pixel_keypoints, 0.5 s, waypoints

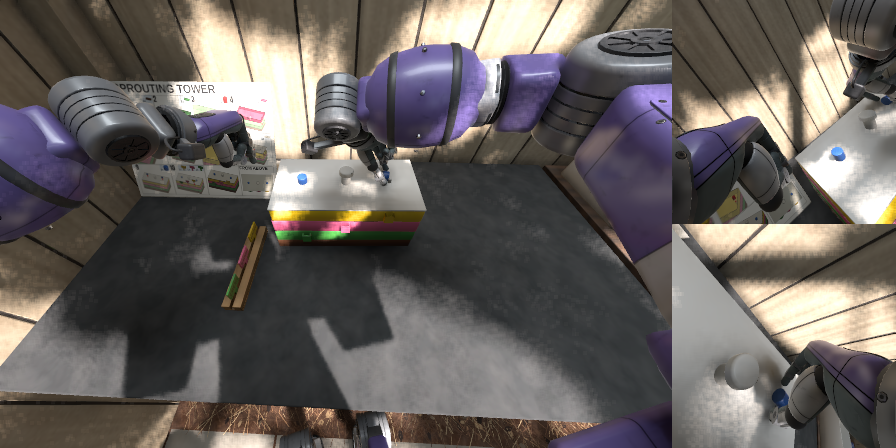R 109 -117 512, 48 64 60, 24 -75 61, 21, tips 15 21 125, 16 72 126, 6 43 74, -10 40 66. L -173 -132 455, 18 36 91, -27 91 -31, 0, tips 21 -44 80, 17 -48 125, 6 -44 74, -10 -40 66. Base. Camera 481, 0 -63 -78

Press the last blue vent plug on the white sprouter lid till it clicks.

R525351502545429507547416495t500507500i499494500m500500500r500500500 L373330502t500500500i500501500m500500501r500500500
